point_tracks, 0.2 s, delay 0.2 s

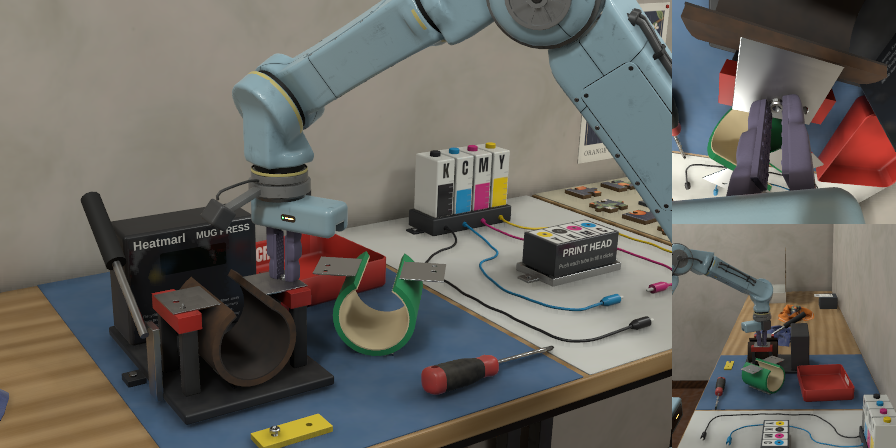R -63 50 1052, 0 95 31, -87 -16 47, 10. Camera 497, 0 -95 -31
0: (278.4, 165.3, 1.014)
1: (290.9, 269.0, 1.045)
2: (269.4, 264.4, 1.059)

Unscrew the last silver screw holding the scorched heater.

0: (277.6, 166.3, 1.010)
1: (287.7, 266.9, 1.051)
2: (271.2, 269.3, 1.043)
